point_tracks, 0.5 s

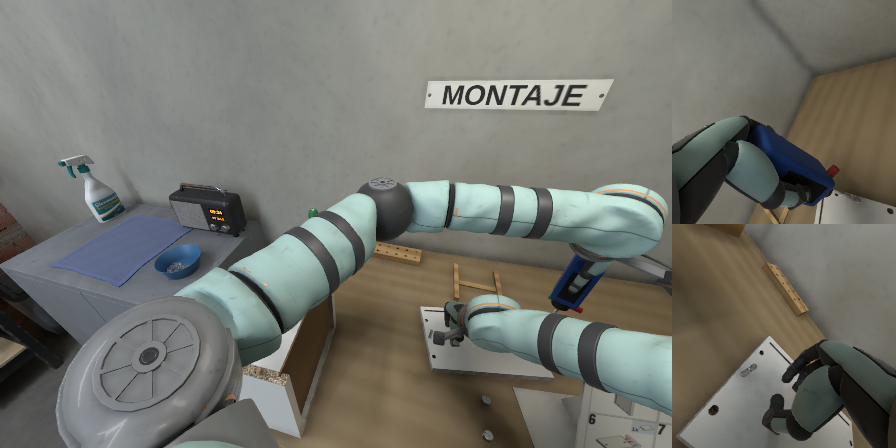R 255 245 589, 4 82 57, 12 -57 81, 9, tips 14 24 90, 15 55 91, 5 37 62. L 438 99 473, 7 80 59, -72 45 -53, 38, tips 12 -12 105, 18 -65 105, 3 -61 106. Base. Head 47 32. Camera 592, -4 -82 -57
0: (460.6, 296.3, 0.521)
1: (450.1, 337.7, 0.577)
2: (447.0, 325.9, 0.601)
3: (0.014, 0.024, 0.090)
4: (0.015, 0.055, 0.091)
5: (0.005, 0.037, 0.062)
10: (615.2, 224.6, 0.402)
11: (573.8, 287.1, 0.458)
12: (581.3, 269.2, 0.488)
13: (0.012, -0.012, 0.105)
14: (0.018, -0.065, 0.105)
15: (0.003, -0.061, 0.106)
base: (0.000, 0.000, 0.000)
head: (0.819, 0.566)

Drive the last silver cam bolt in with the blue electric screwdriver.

0: (460.0, 296.1, 0.521)
1: (449.4, 337.4, 0.578)
2: (446.4, 325.6, 0.601)
5: (0.005, 0.037, 0.063)
10: (613.1, 223.6, 0.403)
11: (573.6, 283.4, 0.463)
12: (579.3, 270.1, 0.486)
13: (0.011, -0.028, 0.102)
14: (0.018, -0.064, 0.105)
15: (0.004, -0.046, 0.100)
